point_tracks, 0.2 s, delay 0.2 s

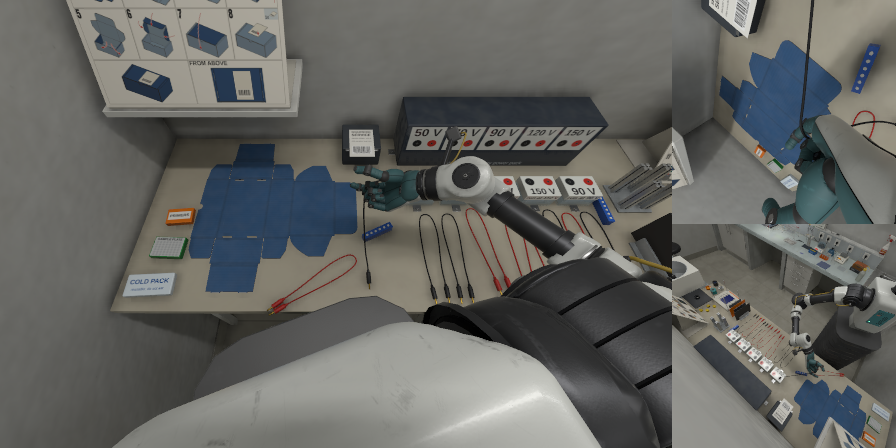R 42 -98 601, -99 -17 0, -4 25 97, 43, tips 15 7 119, 15 87 120, 7 44 74, -10 40 66, -22 39 60. Base. Head -20 60. Camera 714, 0 -49 -87
0: (410.0, 186.8, 0.601)
1: (356.5, 171.0, 0.570)
2: (353.2, 183.0, 0.631)
3: (0.015, 0.007, 0.119)
4: (0.015, 0.087, 0.120)
5: (0.007, 0.044, 0.074)
6: (-0.010, 0.040, 0.066)
7: (-0.022, 0.039, 0.060)
base: (0.000, 0.000, 0.000)
head: (-0.350, 1.051)

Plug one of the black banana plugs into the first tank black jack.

0: (394.9, 172.0, 0.559)
1: (337.8, 194.0, 0.540)
2: (337.0, 186.4, 0.599)
3: (0.015, 0.007, 0.118)
4: (0.015, 0.086, 0.120)
5: (0.007, 0.044, 0.073)
7: (-0.021, 0.039, 0.059)
